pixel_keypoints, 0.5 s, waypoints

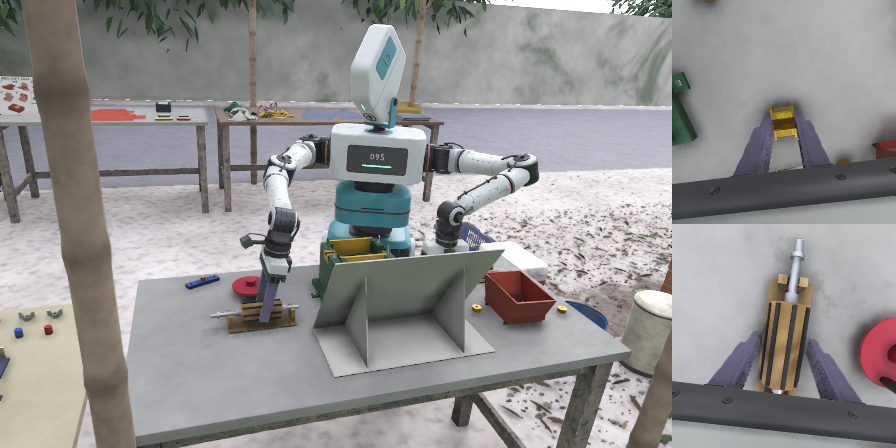R -196 228 1292, -25 92 31, -29 -37 88, 66. L 313 208 1482, -5 92 38, 98 -3 20, 29. Base. Camera 748, 5 -93 -37

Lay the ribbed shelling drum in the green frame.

R435566500427636508424617493 L606542497607594497595596498 B500500500
